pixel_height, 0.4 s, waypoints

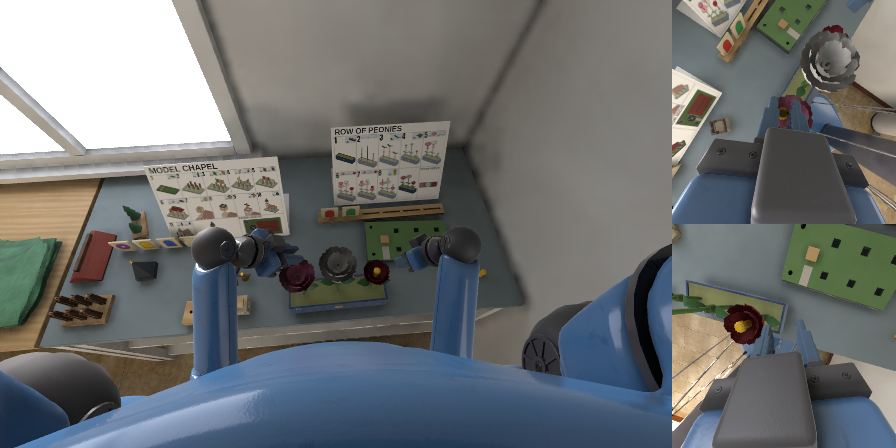R 189 719 294, -25 93 25, 87 11 48, 33. L -102 645 274, 51 81 28, 47 1 -88, 18. Base. Camera 960, 0 87 49, 100 0 0

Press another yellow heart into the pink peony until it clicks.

R437259192505515514500 L294264308498507501482 B500500500
